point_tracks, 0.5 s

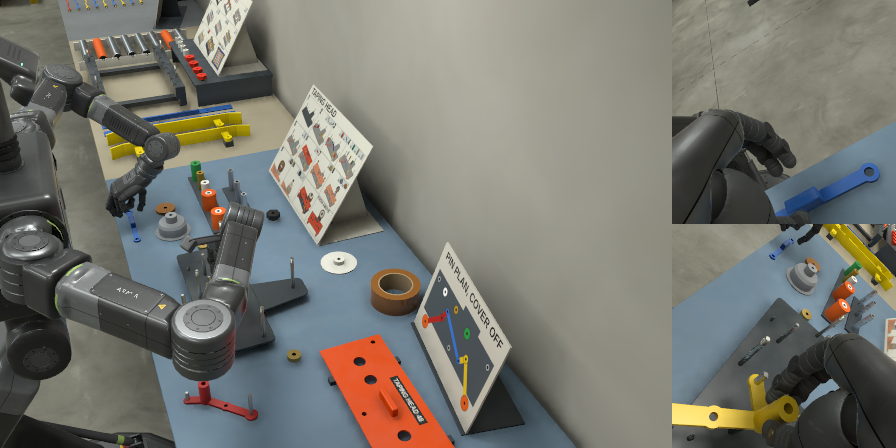R -240 113 1472, -1 83 56, -47 -50 73, 11, tips 16 33 124, 25 59 126, 5 59 125, -10 36 60, -22 40 52. L -551 -40 1847, -7 73 68, 92 -21 32, 38, tips 15 -21 124, 24 -73 125, 7 -74 125, -10 -41 66, -21 -39 59. Base. Camera 1063, 1 -83 -56
0: (217.6, 229.6, 1.405)
1: (224.9, 280.0, 1.461)
2: (219.8, 271.9, 1.484)
3: (0.016, 0.033, 0.124)
4: (0.025, 0.059, 0.126)
5: (0.005, 0.059, 0.125)
6: (-0.010, 0.036, 0.060)
7: (-0.022, 0.040, 0.052)
10: (122.3, 173.3, 1.765)
11: (139.6, 206.0, 1.856)
12: (117.5, 210.4, 1.837)
13: (0.015, -0.021, 0.124)
14: (0.024, -0.073, 0.125)
15: (0.007, -0.074, 0.125)
16: (-0.010, -0.041, 0.066)
17: (-0.021, -0.039, 0.059)
base: (0.000, 0.000, 0.000)

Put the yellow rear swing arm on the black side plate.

0: (220.3, 230.9, 1.407)
1: (225.0, 279.4, 1.468)
2: (220.3, 274.5, 1.481)
3: (0.018, 0.059, 0.113)
4: (0.021, 0.045, 0.120)
5: (0.005, 0.046, 0.119)
6: (-0.010, 0.037, 0.060)
7: (-0.021, 0.041, 0.053)
10: (122.4, 173.3, 1.765)
11: (139.6, 206.0, 1.856)
12: (117.6, 210.4, 1.838)
16: (-0.010, -0.040, 0.067)
17: (-0.021, -0.039, 0.060)
